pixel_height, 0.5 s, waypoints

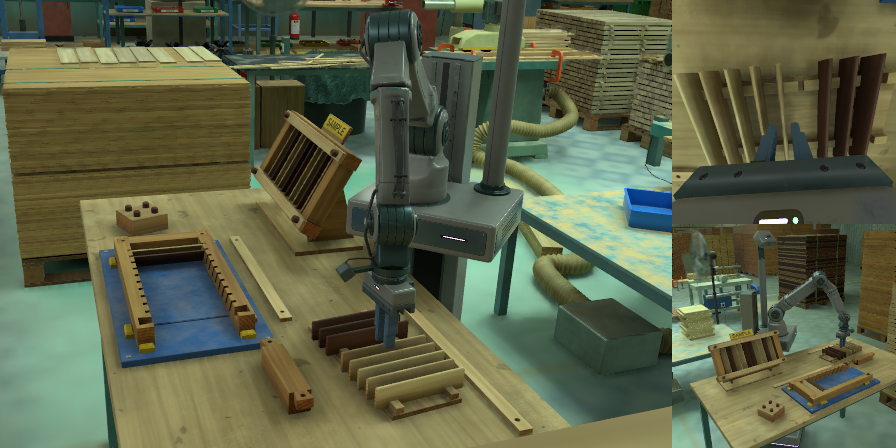R 120 690 1259, 0 100 1, -44 -1 90, 20. Base. Camera 754, 1 35 94, 100 -4 0

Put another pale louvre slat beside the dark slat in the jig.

R383346045499500500500 B500500500
